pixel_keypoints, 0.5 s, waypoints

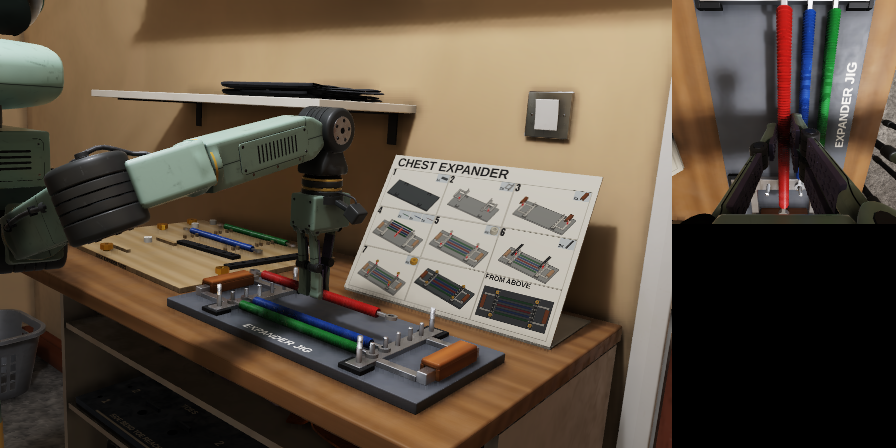R -31 96 977, -6 98 19, -67 10 -74, 15. Base. Camera 354, 5 -98 -19

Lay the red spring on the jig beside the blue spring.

R491499494493607491480612497 B500500500
